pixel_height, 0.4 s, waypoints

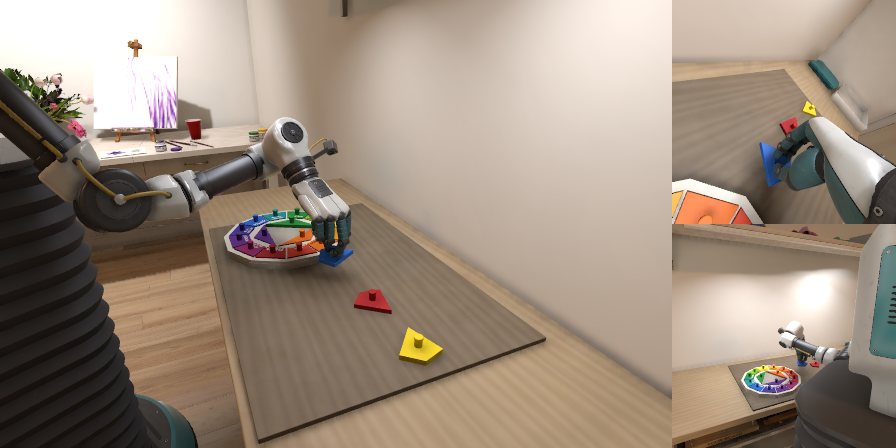R -16 337 673, 0 100 0, 70 0 -72, 5, tips 15 36 124, 24 55 126, 6 56 125, -10 40 64, -22 39 58. Base. Camera 407, -1 39 92, 100 3 0

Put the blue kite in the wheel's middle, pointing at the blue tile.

R304226080495403497495t500503499i499499500m500499500r500500500l500500500 B500500500
